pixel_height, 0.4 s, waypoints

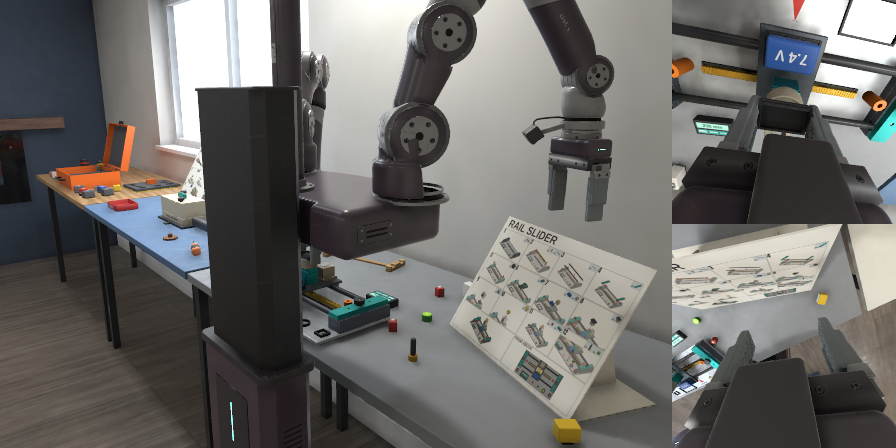R 415 207 915, 1 100 0, 30 0 -95, 81. L -80 441 1381, -1 100 0, -61 0 80, 57. Base. Camera 567, 0 24 97, 100 1 0

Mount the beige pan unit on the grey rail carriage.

R573208359500500500500 L307256126500500499518 B500500500
